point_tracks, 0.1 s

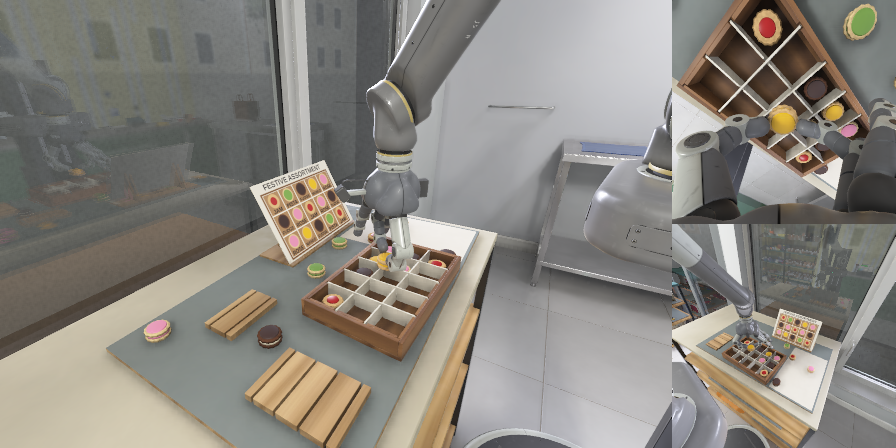R 99 63 629, 0 91 42, -18 -41 89, 32, tips 0 -30 158, 30 113 166, 0 26 160, -30 114 166. Base. Camera 414, -1 -91 -41
0: (390.3, 197.3, 0.578)
1: (390.5, 262.9, 0.606)
2: (381.9, 249.2, 0.652)
3: (0.000, -0.030, 0.158)
4: (0.030, 0.113, 0.166)
5: (0.000, 0.026, 0.160)
6: (-0.030, 0.114, 0.166)
base: (0.000, 0.000, 0.000)

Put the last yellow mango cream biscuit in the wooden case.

0: (402.0, 209.0, 0.540)
1: (400.4, 276.2, 0.573)
2: (393.2, 265.1, 0.607)
3: (0.000, -0.028, 0.157)
5: (0.000, 0.023, 0.159)
